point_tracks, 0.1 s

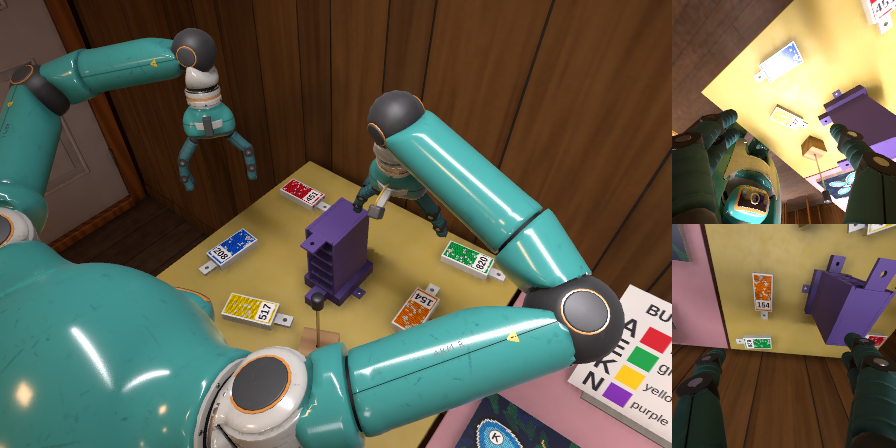R 108 -15 777, 14 49 86, -88 -34 33, 126, tips 0 -75 146, 12 74 147, -12 74 147. L -225 -92 890, 4 82 57, 98 -15 15, 102, tips 0 61 146, 12 -59 147, -12 -59 147. Base. Camera 832, 0 -69 -72
0: (397.1, 172.5, 0.673)
1: (439.7, 228.7, 0.752)
2: (359.8, 200.3, 0.801)
3: (0.000, -0.075, 0.146)
4: (0.012, 0.074, 0.147)
5: (-0.012, 0.074, 0.147)
10: (207.2, 116.6, 0.822)
11: (251.0, 171.3, 0.899)
12: (187.1, 179.7, 0.881)
13: (0.000, 0.061, 0.146)
14: (0.012, -0.059, 0.147)
15: (-0.012, -0.059, 0.147)
base: (0.000, 0.000, 0.000)

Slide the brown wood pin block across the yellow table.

0: (409.0, 178.0, 0.684)
1: (451.3, 229.8, 0.765)
2: (371.9, 202.0, 0.814)
10: (209.5, 140.7, 0.810)
11: (253.1, 191.4, 0.889)
12: (197.7, 208.3, 0.857)
13: (0.000, 0.057, 0.146)
14: (0.012, -0.056, 0.147)
15: (-0.012, -0.056, 0.147)
